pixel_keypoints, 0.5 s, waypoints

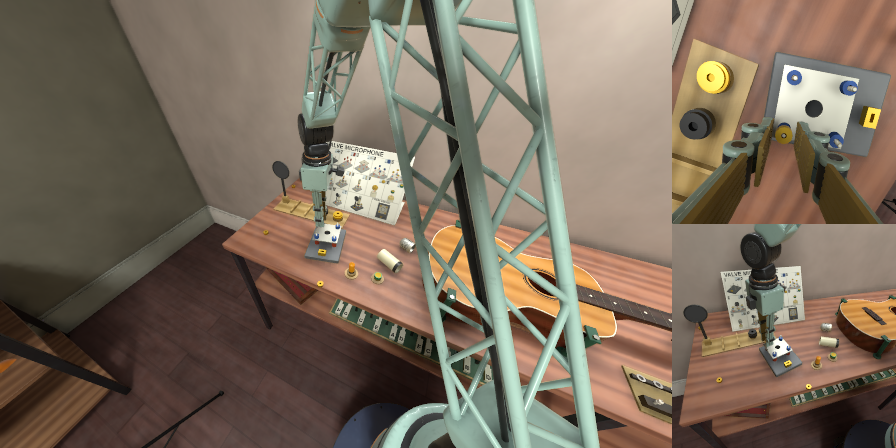R -59 -23 868, 0 75 67, -15 66 -74, 28. Base. Head -5 42. Camera 653, 0 -74 -67

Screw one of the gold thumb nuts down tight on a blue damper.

R482451501481486493487493509 B500500500
